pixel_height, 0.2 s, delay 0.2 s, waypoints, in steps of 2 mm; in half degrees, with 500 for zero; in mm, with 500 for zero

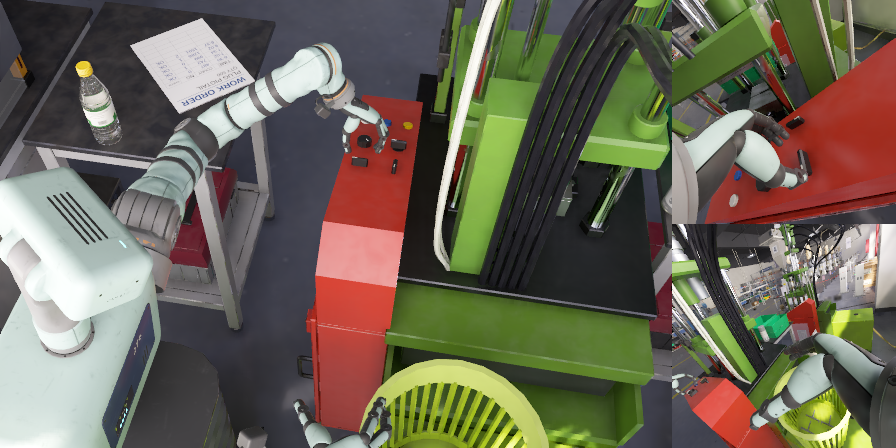R 9 813 321, -3 47 88, 100 4 1, 81, tips 13 -10 103, 18 89 104, 3 90 105. L 60 1048 959, -4 96 -27, -99 -8 -14, 46, tips 13 -10 104, 18 -69 105, 3 -69 105. Camera 2054, 0 81 59, 100 0 0

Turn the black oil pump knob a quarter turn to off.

R339406620500500500500 L360153496498531493498t500497500i500502500m500502500
